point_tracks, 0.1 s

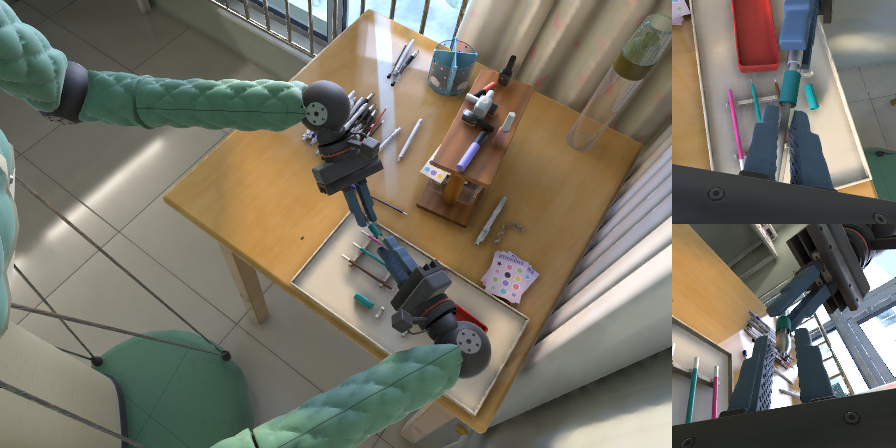R 91 42 869, -52 -74 43, 30 -62 -72, 18. L 54 -12 898, 35 88 33, -86 44 -26, 11. Base. Camera 1682, 2 -49 -87
0: (427.8, 302.9, 0.818)
1: (382.9, 253.6, 0.883)
2: (391.2, 240.7, 0.855)
10: (341.6, 155.4, 0.858)
11: (357.6, 220.2, 0.894)
12: (371.9, 212.7, 0.902)
base: (0.000, 0.000, 0.000)

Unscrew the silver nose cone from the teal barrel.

0: (428.3, 303.0, 0.817)
1: (380.0, 254.6, 0.876)
2: (394.7, 240.3, 0.861)
10: (341.6, 155.3, 0.858)
11: (360.1, 218.8, 0.895)
12: (369.4, 214.0, 0.900)
